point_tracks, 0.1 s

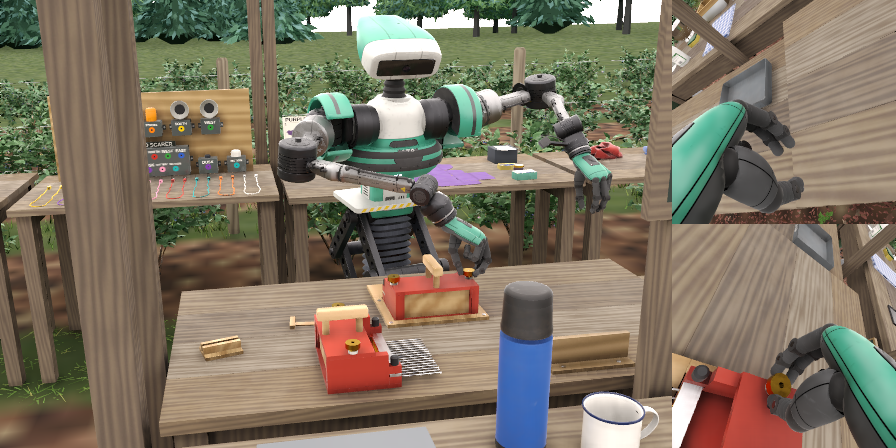R 307 107 1637, 2 96 27, 100 0 -8, 17, tips 15 31 124, 25 63 125, 5 63 125, -10 42 57, -22 42 51. L 675 -49 1883, 4 96 28, -44 -24 86, 32, tips 15 -23 124, 24 -70 126, 6 -70 125, -10 -40 66, -21 -39 59. Base. Camera 1505, -3 -96 -28
0: (468.5, 219.2, 1.605)
1: (459.0, 268.9, 1.639)
2: (475.1, 269.0, 1.636)
3: (0.015, 0.031, 0.124)
4: (0.025, 0.063, 0.125)
5: (0.005, 0.063, 0.125)
6: (-0.010, 0.042, 0.057)
7: (-0.022, 0.042, 0.051)
10: (590.5, 160.6, 1.849)
11: (580.5, 202.7, 1.906)
12: (595.1, 206.9, 1.861)
13: (0.015, -0.023, 0.124)
14: (0.024, -0.070, 0.126)
15: (0.006, -0.070, 0.125)
16: (-0.010, -0.040, 0.066)
17: (-0.021, -0.039, 0.059)
base: (0.000, 0.000, 0.000)

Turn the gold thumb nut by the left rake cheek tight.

0: (468.9, 219.1, 1.605)
1: (463.0, 268.2, 1.643)
2: (472.4, 269.3, 1.633)
3: (0.019, 0.064, 0.109)
4: (0.021, 0.045, 0.118)
5: (0.005, 0.047, 0.118)
6: (-0.010, 0.043, 0.056)
7: (-0.021, 0.041, 0.051)
10: (590.7, 160.9, 1.849)
11: (580.6, 203.0, 1.905)
12: (595.2, 207.2, 1.861)
14: (0.024, -0.071, 0.125)
15: (0.006, -0.071, 0.125)
16: (-0.010, -0.040, 0.065)
